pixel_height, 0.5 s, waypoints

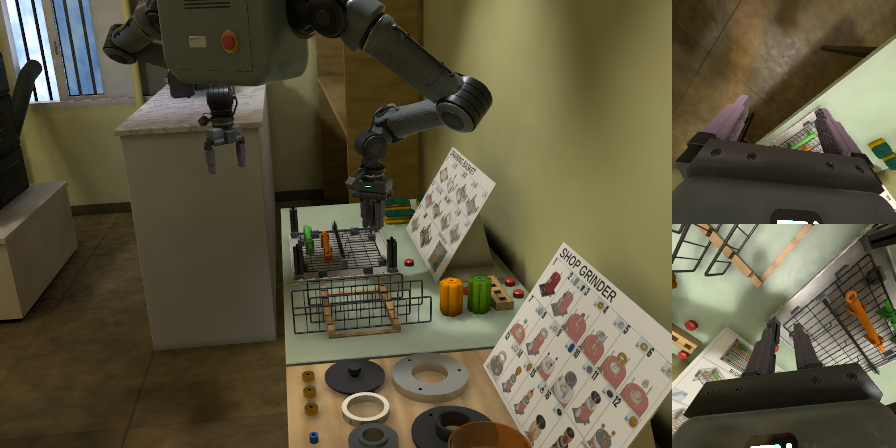R 72 580 1607, 0 100 0, -89 0 45, 28. L -354 491 1924, 0 100 -1, 76 0 65, 94. Base. Camera 742, -2 34 94, 100 4 0

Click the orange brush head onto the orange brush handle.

R372222161500499500500 L226165251501500500500 B508480372
